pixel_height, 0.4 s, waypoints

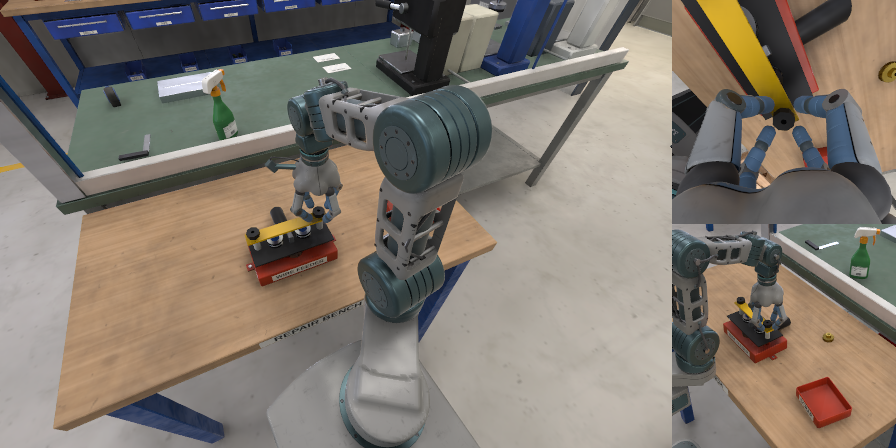R -44 551 512, 0 100 0, 74 0 67, 43, tips 0 -31 157, 31 0 157, 0 31 157, -31 0 157. Base. Camera 690, 0 76 65, 100 0 0

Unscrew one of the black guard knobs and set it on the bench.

R318209139500602500493t500504500i496500500m500496500r505500500 B500500500
